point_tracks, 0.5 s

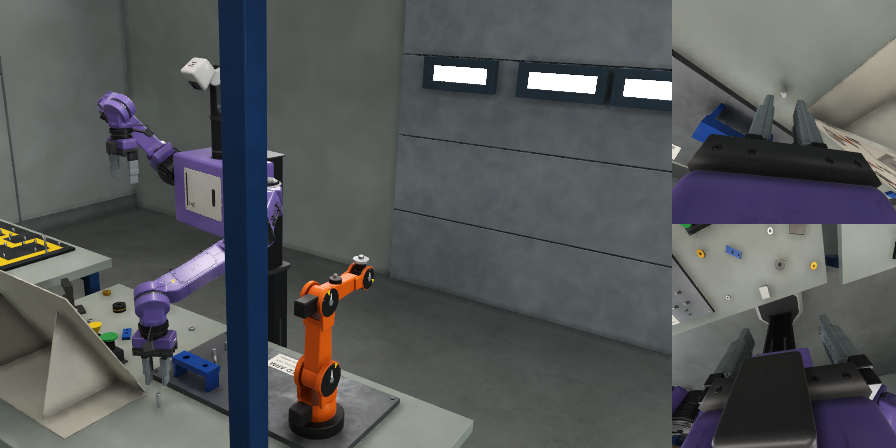R -661 -148 1979, -3 95 31, -74 -23 64, 94. L -436 376 1545, -3 95 32, -100 -4 4, 29. Base. Camera 925, 3 -95 -31
0: (120.8, 137.5, 1.942)
1: (133.3, 178.9, 1.942)
2: (114.2, 172.4, 2.015)
10: (153.2, 333.2, 1.507)
11: (146.4, 376.6, 1.546)
12: (166.5, 377.6, 1.544)
base: (0.000, 0.000, 0.000)

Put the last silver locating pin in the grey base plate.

0: (120.9, 137.4, 1.942)
1: (133.5, 178.9, 1.943)
2: (114.4, 172.3, 2.015)
10: (153.7, 339.1, 1.511)
11: (146.5, 382.4, 1.549)
12: (166.4, 383.7, 1.547)
